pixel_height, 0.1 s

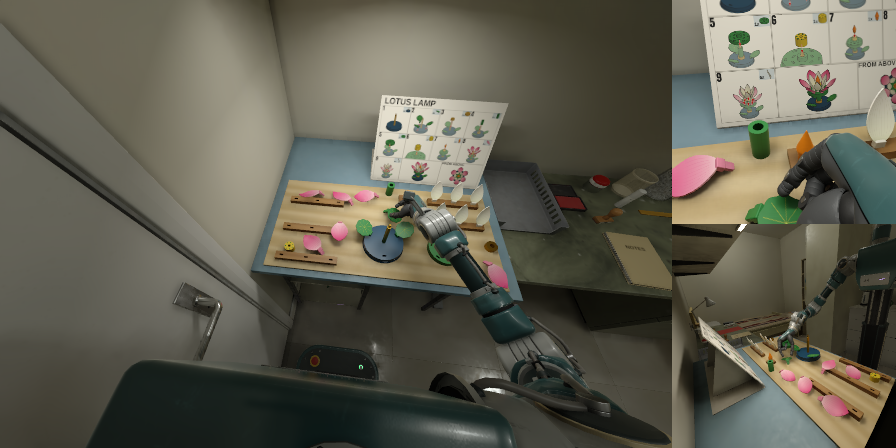R 205 634 455, -50 81 32, 54 0 84, 18, tips 15 24 125, 15 70 126, 6 44 74, -10 40 66, -22 39 59. Base. Head 7 58. Camera 685, 0 85 53, 100 0 0

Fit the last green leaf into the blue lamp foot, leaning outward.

R389209039500497500499t500500500i500500500m500500500r500500500l500500500 B500500500
